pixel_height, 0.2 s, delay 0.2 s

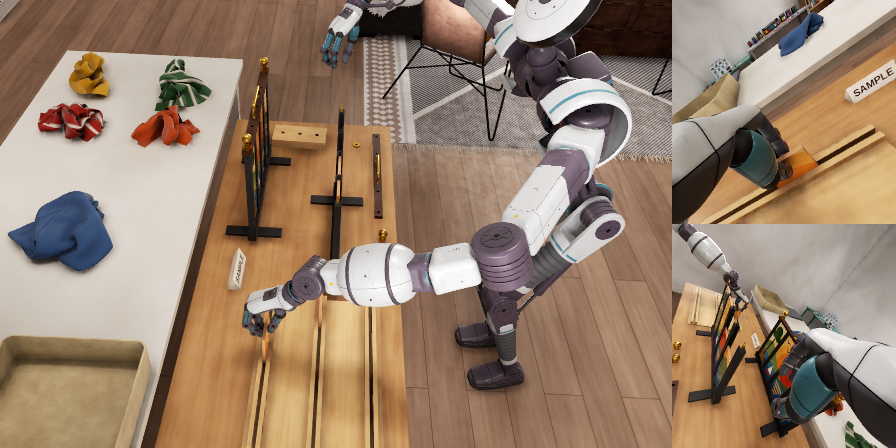R 51 1017 1893, -11 99 -13, -65 -17 -74, 41, tips 21 27 153, 30 88 155, 6 88 154. L -129 1358 1080, -3 100 0, 100 3 -3, 3, tips 21 -45 153, 30 -68 155, 5 -69 154. Base. Camera 1453, 3 67 74, 100 -4 0

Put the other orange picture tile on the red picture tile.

R338059436500500500501t500500500i500500500m500500501 L266311142500500500497t502482494i499514495m500506497 B500500500
